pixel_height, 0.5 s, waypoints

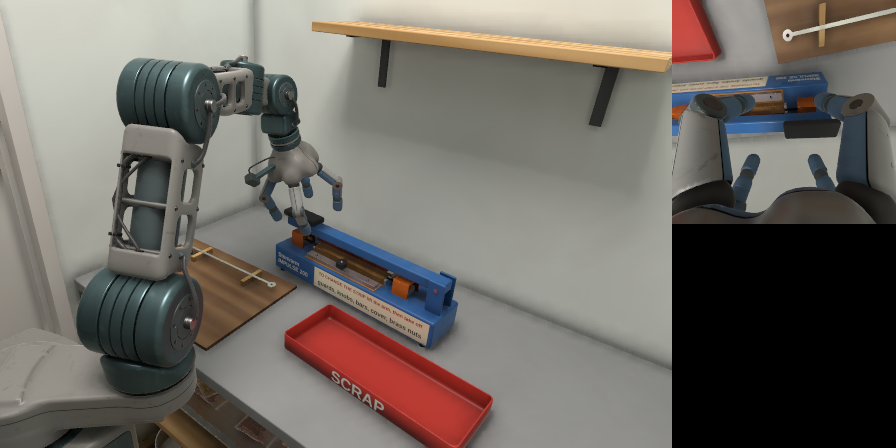R -38 409 897, 26 94 21, -2 -21 98, 108, tips 0 -63 158, 65 0 158, 0 65 158, -65 0 158. Base. Camera 587, 3 44 90, 100 -6 0

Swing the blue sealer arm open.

R272198179524501471473t500513500i483500500m500483500r516500500 B500500500
